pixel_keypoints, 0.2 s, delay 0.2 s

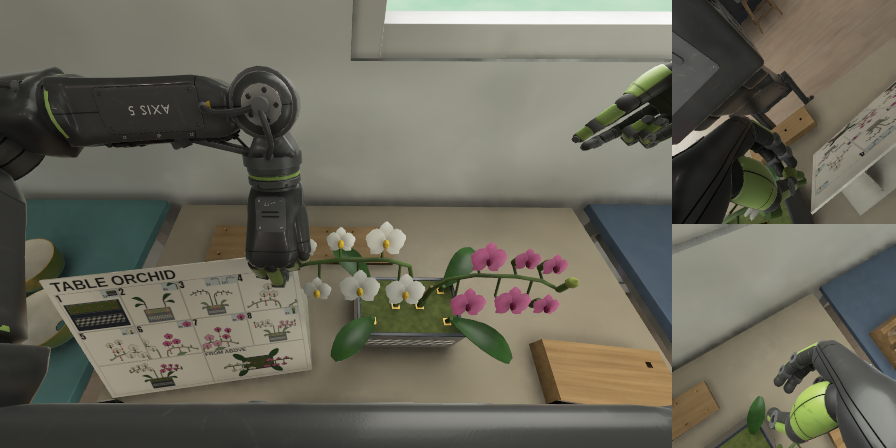R 365 -128 396, -55 50 67, 74 -7 66, 25, tips 15 27 124, 23 67 125, 6 67 125, -10 40 66, -21 39 60. L -86 56 411, 1 46 89, 2 -89 46, 7, tips 15 -36 124, 24 -58 125, 5 -57 125, -10 -43 56, -22 -41 51. Base. Head 0 54. Camera 683, 0 -58 -81

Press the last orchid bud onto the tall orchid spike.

R862258500746364497750371504t500500499i500500500m500499500r500500500l500500499 L422505514443548507442567514t501494498i499503499m500503499r500501500l501500501 B500500500
